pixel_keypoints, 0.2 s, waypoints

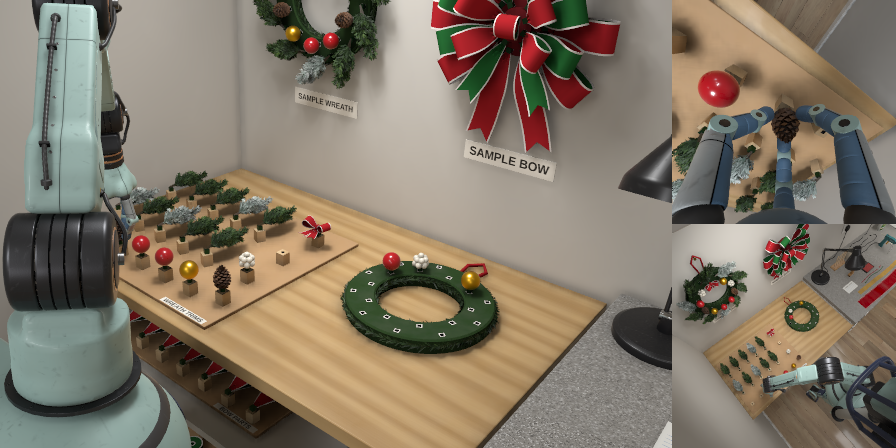R -447 12 1380, -2 87 49, -80 -31 51, 31, tips 0 -22 148, 21 12 147, -21 12 147. Base. Camera 690, 3 -90 -43

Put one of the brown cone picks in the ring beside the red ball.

R275429500288511503279503497t500517491i479488487m521488487 B500500500
